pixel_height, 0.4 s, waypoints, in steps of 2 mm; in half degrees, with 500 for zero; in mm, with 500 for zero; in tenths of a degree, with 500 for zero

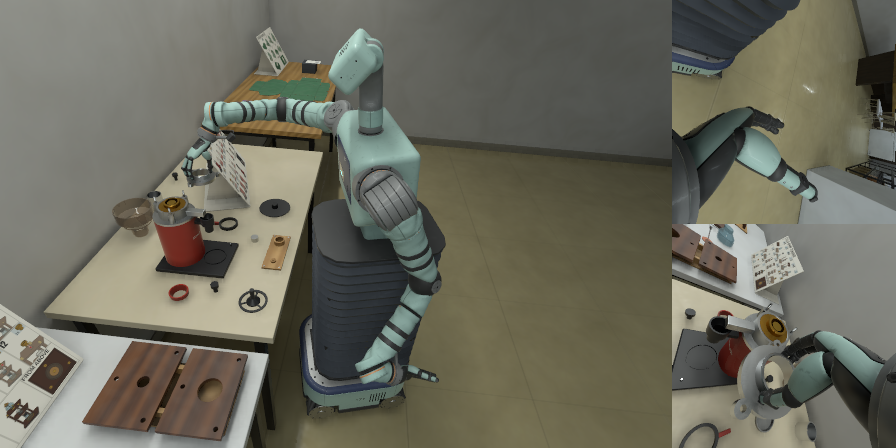R -421 628 1045, 1 100 0, -73 0 -68, 52, tips 14 8 105, 18 72 106, 4 72 105. L 338 981 539, 95 -7 -30, -22 -82 -53, 81, tips 13 10 103, 18 -89 104, 3 -90 105. Base. Camera 1633, 3 62 79, 100 -5 0

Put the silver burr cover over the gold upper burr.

R184176512499466501485t501535491i499477497m501486498 L433377326500500500500 B500500500
